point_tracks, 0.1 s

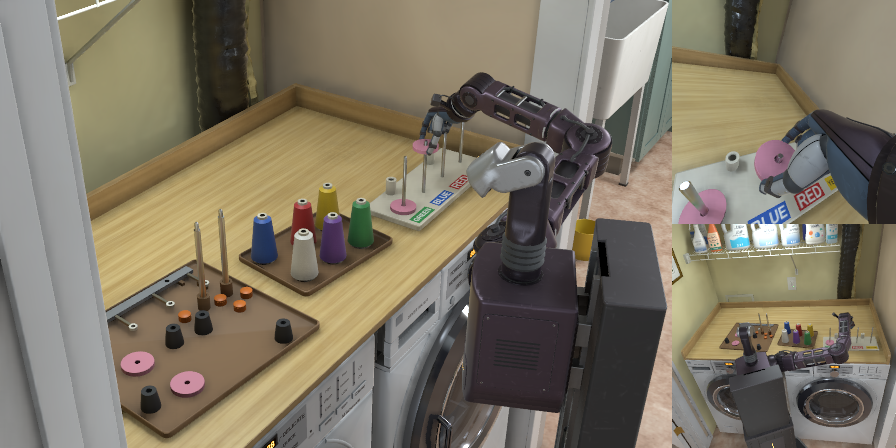R 200 -181 2055, -36 82 44, -19 -52 83, 36, tips 13 4 105, 12 67 105, 5 38 53, -9 35 47, -18 35 43. Base. Camera 1054, 0 -85 -52
0: (447.5, 93.9, 2.002)
1: (428.3, 147.4, 2.031)
2: (421.6, 136.0, 2.078)
3: (0.013, 0.004, 0.105)
4: (0.012, 0.067, 0.105)
5: (0.005, 0.038, 0.053)
6: (-0.009, 0.035, 0.047)
7: (-0.018, 0.035, 0.043)
base: (0.000, 0.000, 0.000)

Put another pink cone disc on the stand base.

0: (446.6, 107.3, 2.019)
1: (426.7, 158.6, 2.054)
2: (421.8, 150.1, 2.088)
3: (0.014, 0.020, 0.105)
4: (0.014, 0.053, 0.103)
6: (-0.009, 0.035, 0.048)
